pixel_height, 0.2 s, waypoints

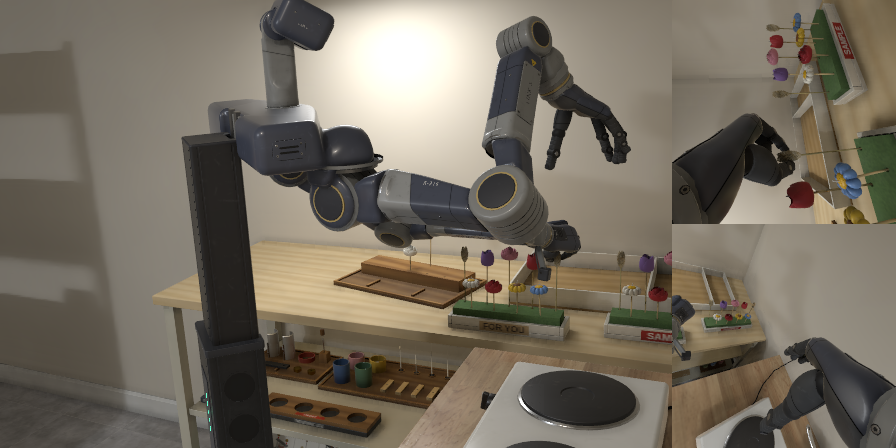R 409 249 1279, 1 100 1, 98 -1 22, 96, tips 15 -12 123, 21 106 124, 4 106 125, -13 107 122, -28 104 102. L 481 556 1677, 5 62 78, -99 14 -5, 4, tips 15 -34 125, 16 -61 125, 6 -45 63, -10 -43 56, -22 -42 51. Base. Camera 743, -2 25 97, 100 7 0

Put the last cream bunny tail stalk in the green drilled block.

R581158494500500500500 L556259180500500500499t500501500i500499500m500500500r500500500l500500500 B500500500
